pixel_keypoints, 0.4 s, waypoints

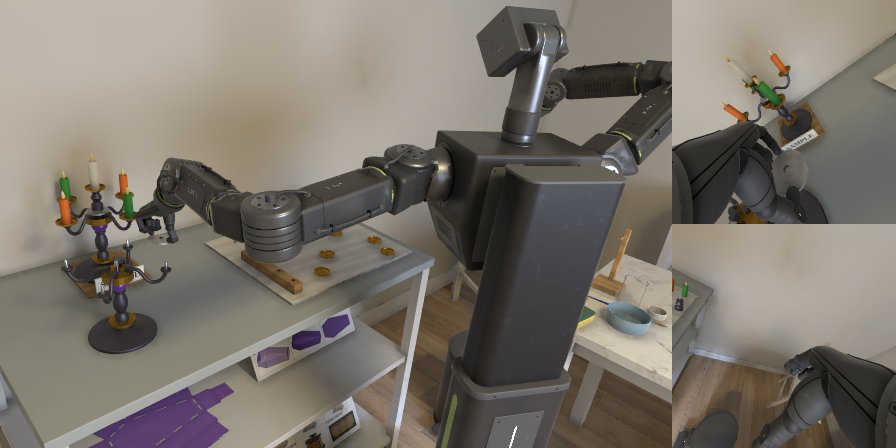R 525 -242 1499, -9 91 41, -24 -42 87, 81, tips 13 -10 103, 18 89 104, 3 90 105, -11 90 102, -24 88 86. L -387 35 1137, -8 91 42, 85 28 -45, 29, tips 14 -11 91, 13 -67 92, 5 -38 53, -8 -35 47, -18 -35 43. Base. Camera 1543, 9 -91 -42

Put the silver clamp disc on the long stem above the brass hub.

R688312500688382500669367500 L276466413286551419276543415t500493499i501509498m500500500r500500500l500500500 B500500500
